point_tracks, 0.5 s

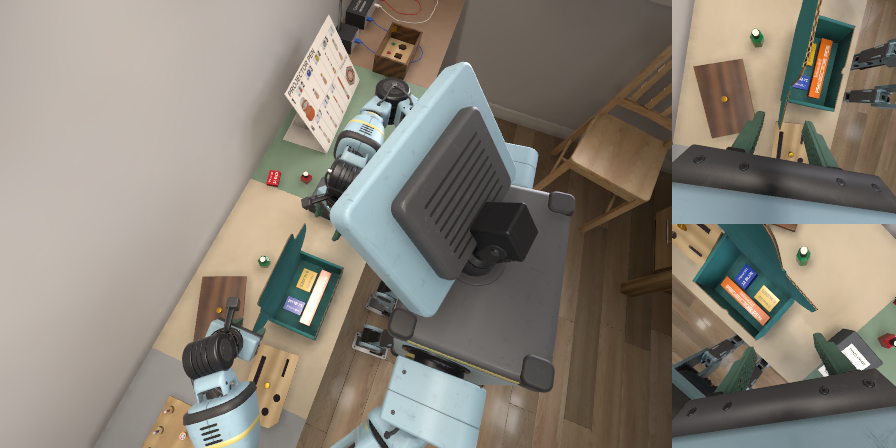R -25 3 920, -23 53 82, -56 -76 33, 79. L -216 261 809, 10 7 99, 93 36 -12, 53. Base. Camera 1098, 3 -37 -93
0: (336.1, 199.4, 0.822)
1: (336.0, 237.4, 0.904)
2: (316.9, 211.1, 0.937)
10: (228.6, 340.8, 0.690)
11: (262.3, 332.5, 0.804)
12: (236.4, 320.9, 0.813)
base: (0.000, 0.000, 0.000)

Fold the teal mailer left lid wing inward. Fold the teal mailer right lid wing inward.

0: (325.0, 184.8, 0.820)
1: (332.0, 223.6, 0.902)
2: (304.0, 205.0, 0.923)
10: (228.6, 340.8, 0.690)
11: (262.2, 332.5, 0.805)
12: (236.4, 321.0, 0.814)
